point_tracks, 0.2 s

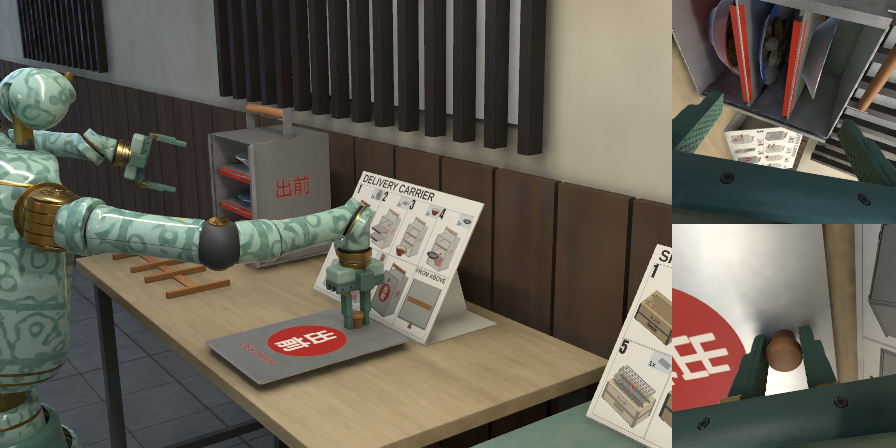R 42 195 1763, 3 97 26, 84 -17 51, 29. L -407 -146 2222, 95 22 22, 27 -94 -21, 110. Base. Camera 680, -3 -97 -26
0: (354.0, 263.0, 1.732)
1: (345.4, 322.3, 1.750)
2: (365.6, 316.9, 1.775)
10: (128.2, 154.4, 2.195)
11: (181.2, 141.2, 2.208)
12: (169.5, 189.8, 2.235)
base: (0.000, 0.000, 0.000)

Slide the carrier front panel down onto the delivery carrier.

0: (354.0, 257.1, 1.729)
1: (351.5, 314.9, 1.755)
2: (359.7, 312.7, 1.765)
10: (128.2, 154.4, 2.195)
11: (181.3, 141.2, 2.208)
12: (169.5, 189.8, 2.235)
